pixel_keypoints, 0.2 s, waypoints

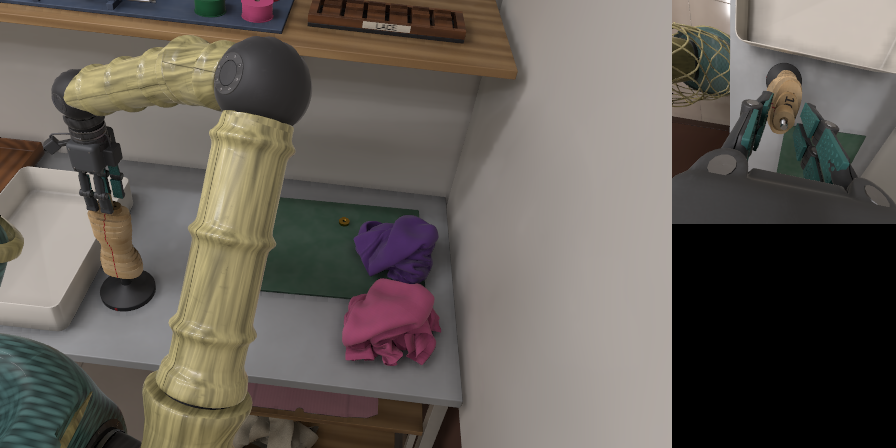R -465 -56 1153, -8 74 67, 18 -65 74, 39. Base. Camera 1058, 8 -74 -67

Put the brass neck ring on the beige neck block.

R261384498 B500500500
